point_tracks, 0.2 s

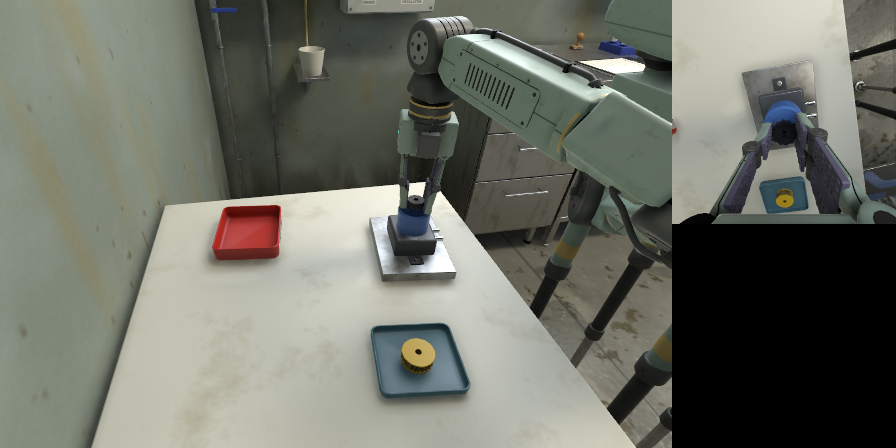R 139 -46 666, -1 80 60, 99 7 -8, 28. Base. Camera 1340, 1 -80 -60
0: (425.4, 131.8, 0.594)
1: (401.2, 195.9, 0.668)
2: (428.9, 197.8, 0.664)
base: (0.000, 0.000, 0.000)

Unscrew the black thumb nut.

0: (426.3, 129.5, 0.591)
1: (410.0, 194.7, 0.664)
2: (421.7, 195.5, 0.662)
